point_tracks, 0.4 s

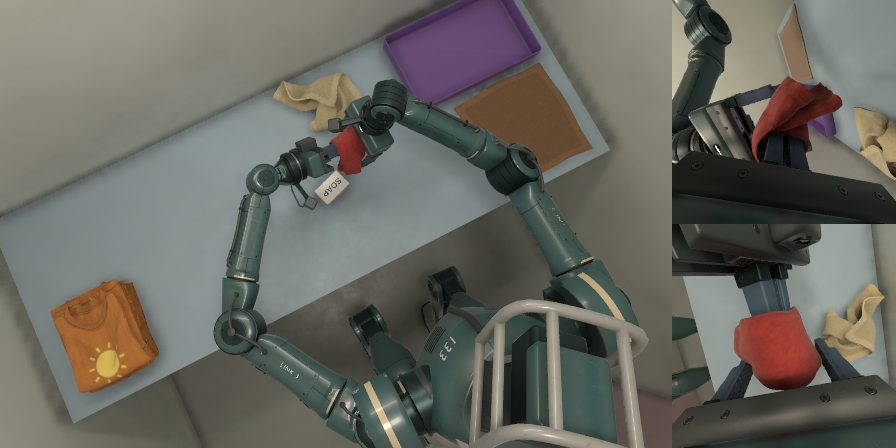R 44 -177 1087, -25 22 94, -47 -88 8, 82. L 28 -174 1064, 85 -41 33, -45 -26 85, 4. Base. Camera 2061, 0 -13 -99
0: (372.0, 120.7, 0.974)
1: (365.6, 163.4, 1.083)
2: (343.8, 123.4, 1.092)
10: (299.7, 163.6, 1.025)
11: (345.3, 142.2, 1.074)
12: (350.6, 143.5, 1.053)
base: (0.000, 0.000, 0.000)

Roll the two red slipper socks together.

0: (371.9, 120.9, 0.974)
1: (364.7, 162.0, 1.083)
2: (344.6, 125.1, 1.091)
10: (299.7, 163.6, 1.025)
11: (345.8, 142.3, 1.072)
12: (350.2, 143.3, 1.055)
